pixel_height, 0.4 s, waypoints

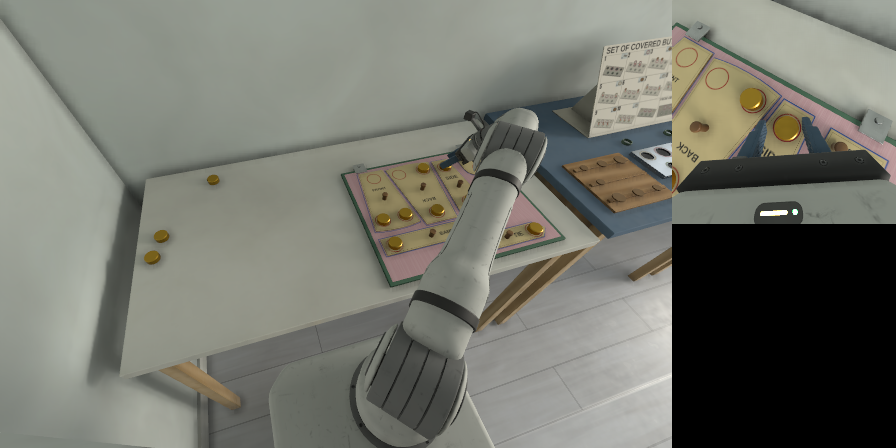R 375 669 803, -46 82 34, 61 1 79, 50. Base. Camera 718, 0 78 62, 100 0 0

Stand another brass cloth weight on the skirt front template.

R408167066495487493506
